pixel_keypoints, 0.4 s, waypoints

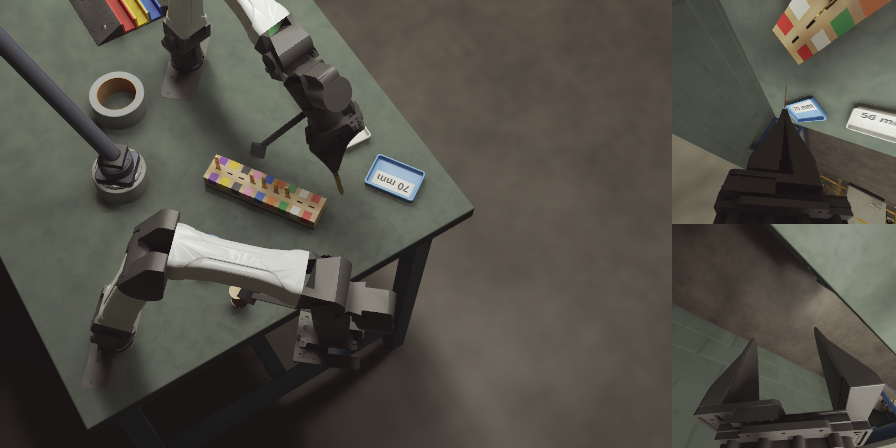R -47 179 1422, 3 40 92, 15 -91 39, 75. L -6 -101 1573, 49 64 60, -9 -64 76, 0. Camera 1475, 2 -45 -89

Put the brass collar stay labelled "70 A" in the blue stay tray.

R465629500 L469342522513403513516408511
